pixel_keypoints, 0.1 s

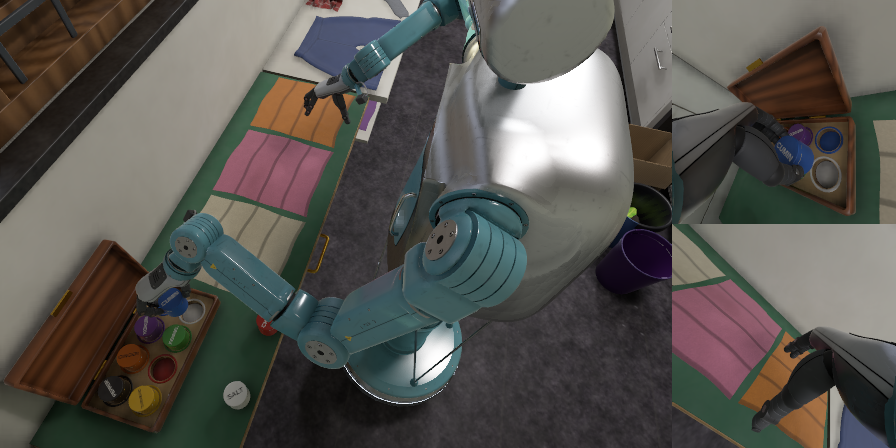R -24 -308 1128, -4 53 85, -96 -26 12, 96, tips 15 -12 123, 21 106 124, 4 106 125. L -341 156 818, -3 53 85, 88 -39 28, 41, tips 15 -18 124, 21 -74 125, 4 -73 126. Base. Camera 1696, 4 -53 -85

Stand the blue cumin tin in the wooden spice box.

R492285500510344500471330500 L298559519331590514309604519t501484497i499511498m500506499 B500500500
